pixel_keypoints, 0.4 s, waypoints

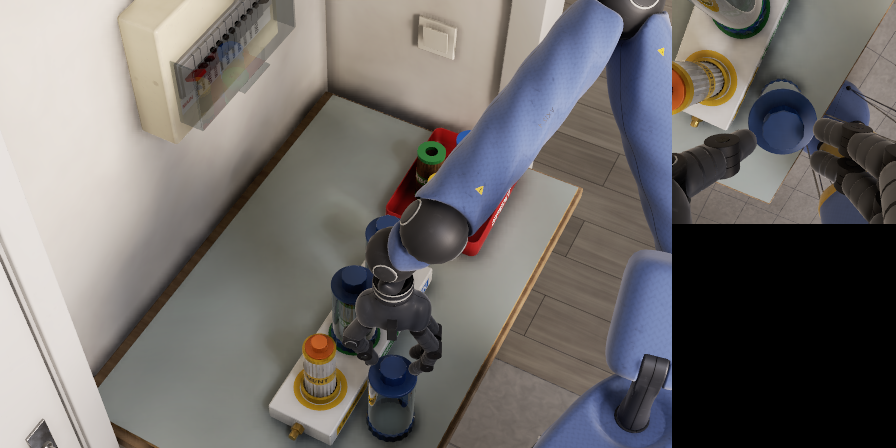R 91 209 1637, 5 63 77, 100 3 -9, 47, tips 0 -35 176, 15 34 178, -15 35 177. Camera 2472, -1 -63 -77

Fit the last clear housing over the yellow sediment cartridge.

R554649516532710515576713515t500500500i500500500m500500500
